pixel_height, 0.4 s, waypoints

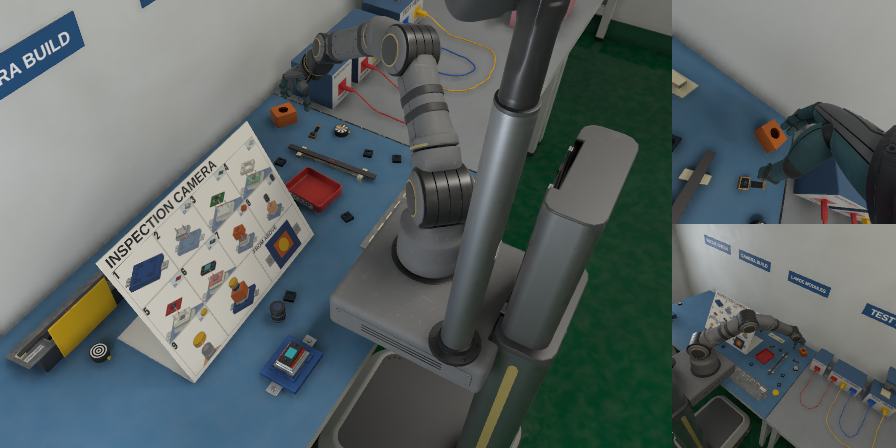R -99 984 1284, 0 100 -2, -71 1 70, 61, tips 12 3 105, 17 76 105, 4 76 105. Base. Camera 1092, 0 75 67, 100 0 0

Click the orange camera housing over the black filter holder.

R287096081502537499499i500500500m500500500 B500500500
